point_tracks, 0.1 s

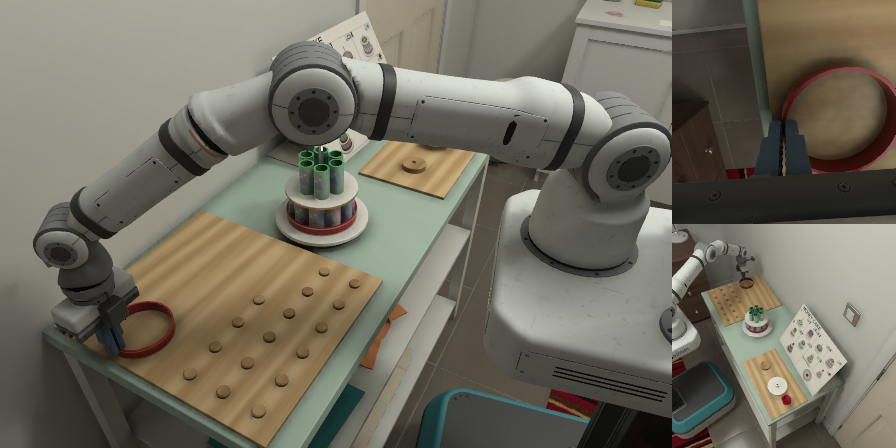R -350 191 827, 0 79 62, 49 -54 69, 3. Base. Camera 1447, 0 -79 -62
0: (91.2, 290.0, 0.753)
1: (107.7, 349.0, 0.819)
2: (119.0, 338.9, 0.835)
base: (0.000, 0.000, 0.000)

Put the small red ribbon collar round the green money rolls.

0: (88.3, 282.3, 0.745)
1: (105.9, 341.9, 0.812)
2: (115.9, 333.1, 0.826)
